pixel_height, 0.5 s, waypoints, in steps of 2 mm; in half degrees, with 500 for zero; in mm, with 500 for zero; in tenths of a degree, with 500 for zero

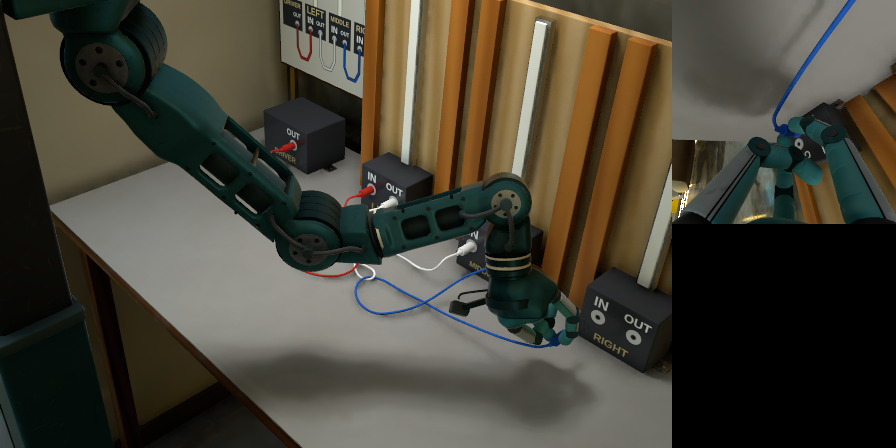R 322 749 823, 57 82 10, 52 -45 72, 22, tips 0 30 106, 13 7 154, -12 7 153. Base. Camera 1638, 0 56 83, 100 -1 0

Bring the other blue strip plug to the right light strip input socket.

R566335440501496499485t500500500i483490490m516491490
